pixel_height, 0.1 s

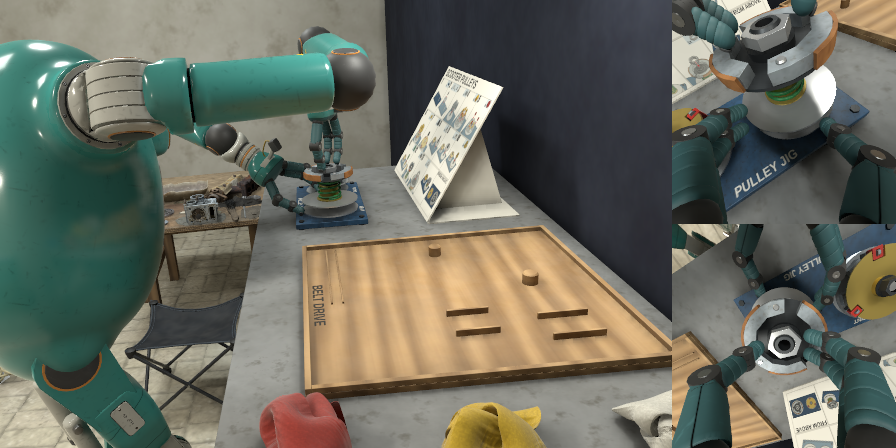R -42 313 1268, 1 100 0, 33 0 94, 43, tips 0 -31 146, 12 30 147, -12 30 147. L -87 399 1294, 80 55 -25, -46 28 -84, 80, tips 0 49 145, 12 -48 147, -12 -48 147. Base. Camera 441, -2 34 94, 100 7 0

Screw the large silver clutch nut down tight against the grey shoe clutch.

R326160125500501500498t500502500i500498500m500498500 L310197039501499500496t500496501i500500500m500500500 B500500500
